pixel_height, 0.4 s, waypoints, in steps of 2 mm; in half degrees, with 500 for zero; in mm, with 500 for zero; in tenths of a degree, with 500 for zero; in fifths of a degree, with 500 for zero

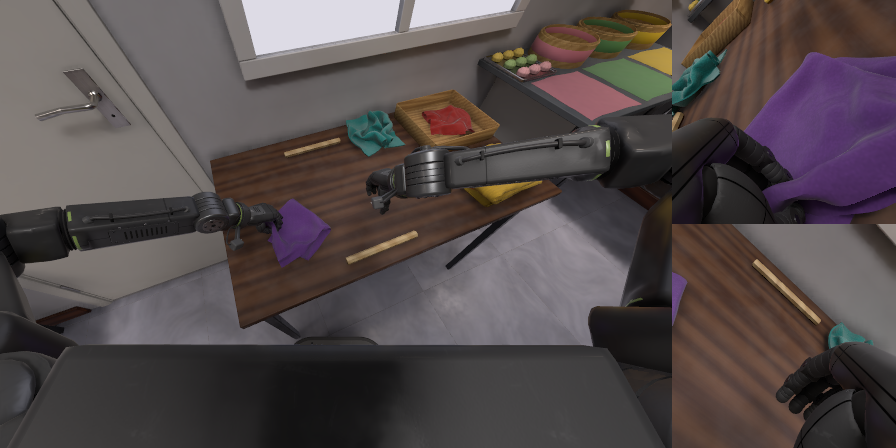R 100 437 340, 1 100 0, -35 1 94, 50, tips 13 8 104, 17 71 105, 3 71 105, -10 71 102, -23 72 92. L -181 565 332, 5 100 4, -78 7 -62, 0, tips 14 -34 101, 17 -46 103, 3 -47 103, -10 -47 102, -23 -48 92. Base. Head 0 58. Camera 1336, 0 85 53, 100 0 0

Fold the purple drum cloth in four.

R376200449500500500501t500500500i501501500r500500500l500499500 L271231383501500498502t499505502i500503501m500501501r500506500l500505500 B500500500 E500500
